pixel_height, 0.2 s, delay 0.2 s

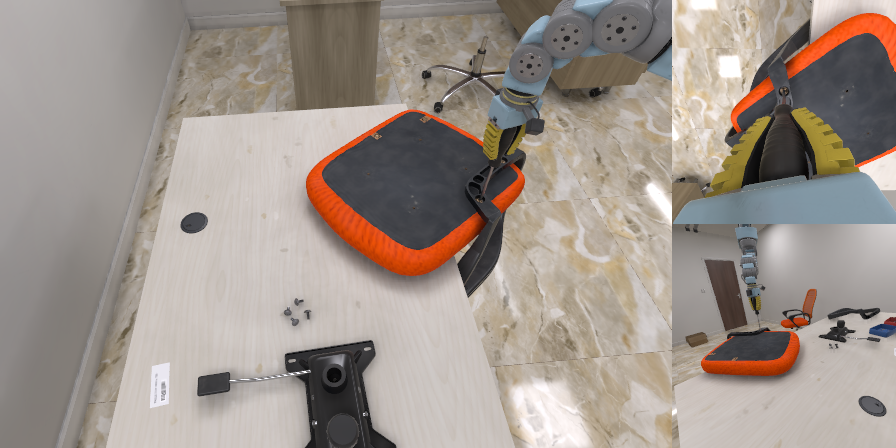R 338 608 680, 0 100 0, -94 0 -35, 17. Base. Camera 854, -1 78 63, 100 2 0

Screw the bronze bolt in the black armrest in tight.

R497152244500500500487 B500500500
